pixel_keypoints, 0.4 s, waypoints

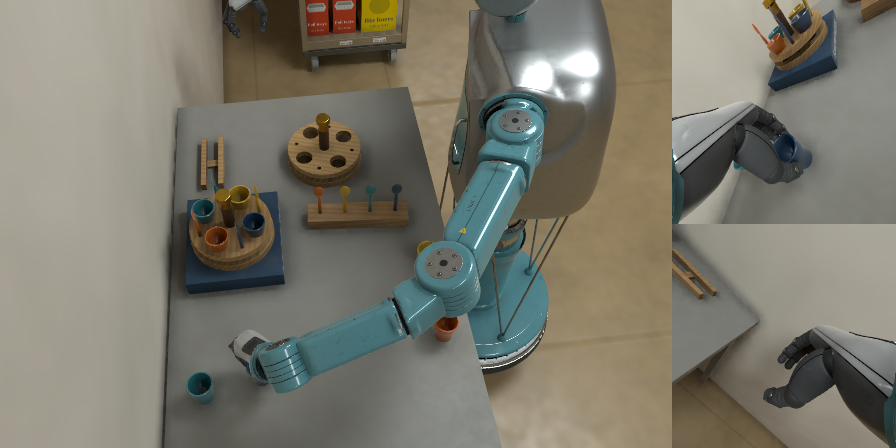R -218 -488 1631, 2 58 81, -98 17 -10, 44, tips 15 17 125, 21 76 126, 5 76 125. L -139 263 1193, 2 59 81, 73 54 -41, 40, tips 15 -20 124, 21 -74 125, 4 -75 125. Base. Camera 1170, -2 -59 -81

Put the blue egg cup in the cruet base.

R406149500427207500399212500t500500500i500500500m500500501 L419608496436665500418646493t501493499i500505499m500502500 B500500500
